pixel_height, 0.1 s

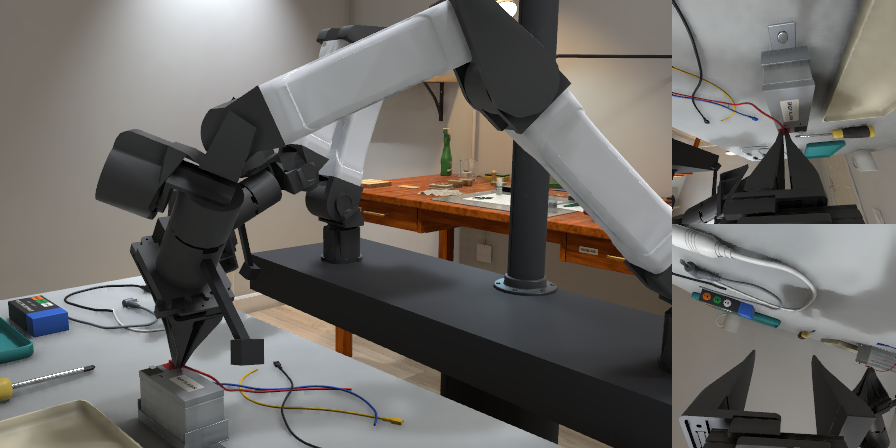R -231 254 996, -69 38 -61, 71 21 -67, 75. L -159 264 689, -38 80 47, -78 0 -63, 3. Camera 334, 0 18 98, 100 0 0

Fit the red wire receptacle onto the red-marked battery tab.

R175271080 L179356069500500500497
